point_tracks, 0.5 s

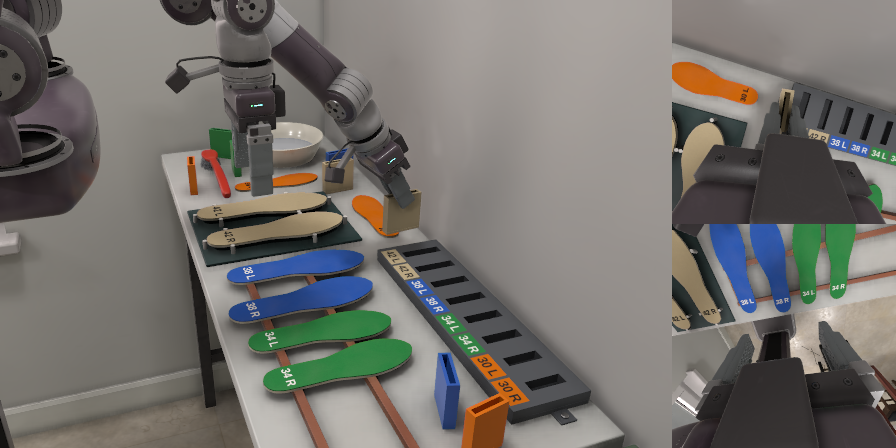R -114 -72 909, 0 89 46, 33 43 -84, 94. L 114 -49 1154, 44 67 60, 45 42 -79, 15. Base. Camera 598, 0 -89 -46
0: (246.6, 84.6, 0.855)
1: (242.8, 156.3, 0.957)
2: (261.7, 186.6, 0.861)
10: (372.6, 144.0, 1.082)
11: (405.8, 198.9, 1.140)
12: (395.2, 191.2, 1.168)
base: (0.000, 0.000, 0.000)

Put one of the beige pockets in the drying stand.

0: (247.0, 84.8, 0.855)
1: (243.0, 156.4, 0.957)
2: (261.9, 186.8, 0.861)
10: (393.0, 156.3, 1.063)
11: (426.7, 212.8, 1.115)
12: (418.5, 205.2, 1.142)
